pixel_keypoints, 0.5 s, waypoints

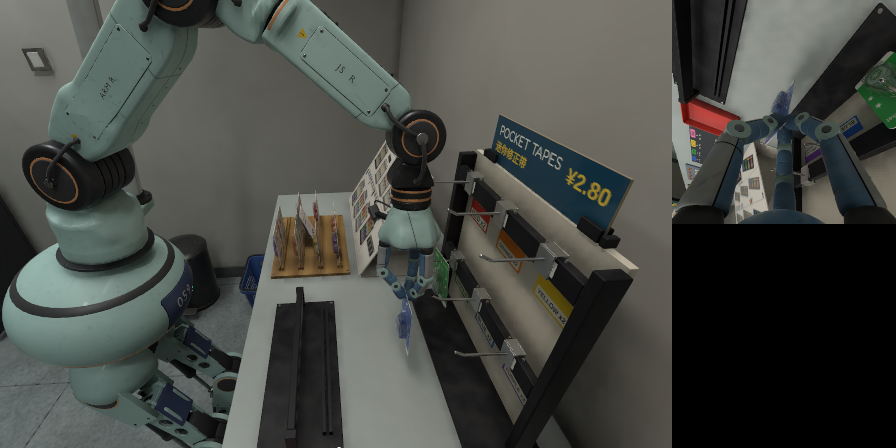R 118 112 543, 3 94 34, 100 -4 1, 0, tips 0 -8 147, 5 4 146, -6 4 146. Base. Camera 530, -2 -85 -53

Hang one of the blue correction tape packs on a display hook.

R598483500582586497598585499t500515492i483489487m518488487 B500500500
